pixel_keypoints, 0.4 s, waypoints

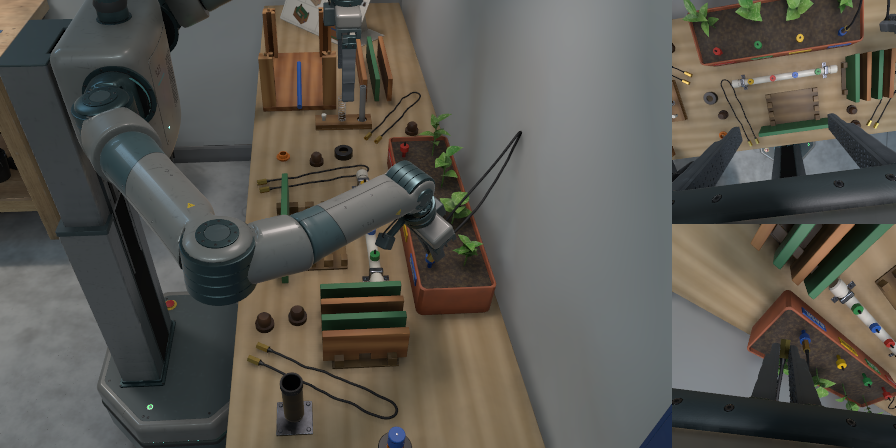R 199 55 1183, 31 45 84, -59 -61 54, 13. L 21 -308 1239, 0 73 68, 6 68 -73, 128. Base. Camera 1055, 0 -73 -68

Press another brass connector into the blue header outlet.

R541446556568470556561463549 L509200499511309500506257500 B500500500
